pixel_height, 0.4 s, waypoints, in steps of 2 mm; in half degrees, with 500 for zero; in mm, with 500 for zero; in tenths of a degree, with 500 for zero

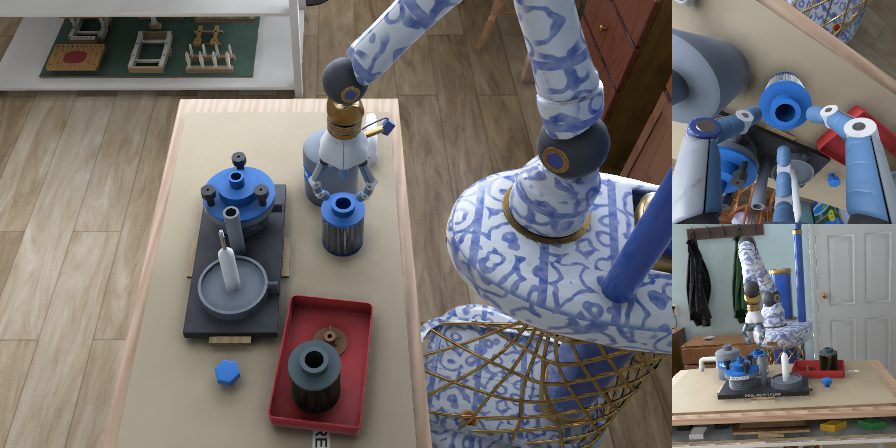R 14 898 801, 0 100 0, -3 0 -100, 58, tips 0 -37 147, 32 18 147, -32 18 146. Base. Camera 1874, 0 78 62, 100 0 0

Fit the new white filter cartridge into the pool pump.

R342202465500500500501t500500500i500500500m500501500 B500500500
